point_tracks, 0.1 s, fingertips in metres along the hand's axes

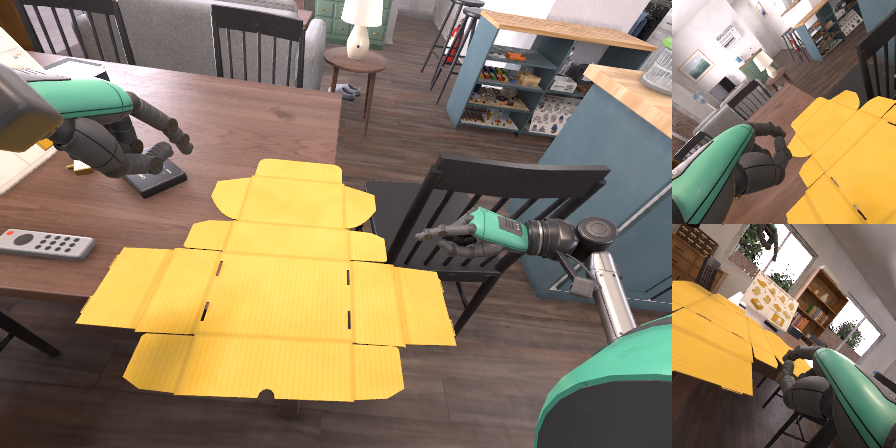R 202 53 569, -63 43 65, -72 -64 -28, 0, tips 32 78 95, 29 110 121, 6 40 64, -10 38 59, -22 37 55. L -194 -38 298, -7 55 83, -24 80 -55, 0, tips 33 -78 95, 29 -110 122, 5 -40 64, -10 -38 58, -22 -38 54. Base. Head -26 33. Camera 1190, 11 -69 -72
0: (505.6, 224.0, 0.491)
1: (445.5, 254.6, 0.572)
2: (438.9, 248.1, 0.566)
3 thumb: (0.032, 0.078, 0.095)
4 index: (0.029, 0.110, 0.121)
5 middle: (0.006, 0.040, 0.064)
6 ring: (-0.010, 0.038, 0.059)
7 little: (-0.022, 0.037, 0.055)
10: (53.0, 64.3, 0.198)
11: (132.6, 191.7, 0.293)
12: (144.6, 176.8, 0.304)
13 thumb: (0.033, -0.078, 0.095)
14 index: (0.029, -0.110, 0.122)
15 middle: (0.005, -0.040, 0.064)
16 ring: (-0.010, -0.038, 0.058)
17 little: (-0.022, -0.038, 0.054)
base: (0.000, 0.000, 0.000)
head: (-0.455, 0.577)

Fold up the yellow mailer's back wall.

0: (503.2, 227.7, 0.517)
1: (440.7, 252.2, 0.592)
2: (435.5, 245.7, 0.584)
3 thumb: (0.032, 0.078, 0.094)
4 index: (0.028, 0.109, 0.122)
7 little: (-0.021, 0.037, 0.055)
10: (129.0, 118.4, 0.240)
11: (179.0, 212.5, 0.336)
12: (187.7, 198.6, 0.347)
16 ring: (-0.010, -0.038, 0.059)
